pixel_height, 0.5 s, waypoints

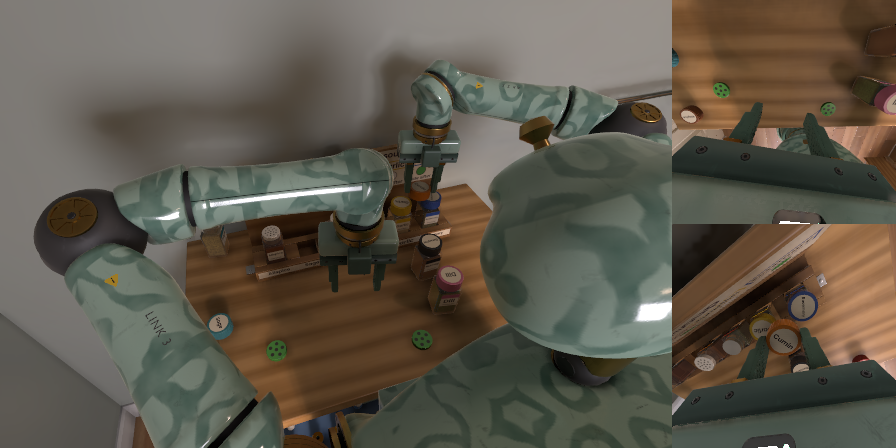R 171 452 585, 0 100 -1, 100 0 -3, 44. L 23 462 340, -1 100 -1, 100 1 3, 58. Base. Camera 609, -2 69 72, 100 2 0

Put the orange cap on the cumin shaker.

R362194157500483501491 L355282147500500499500 B500500500
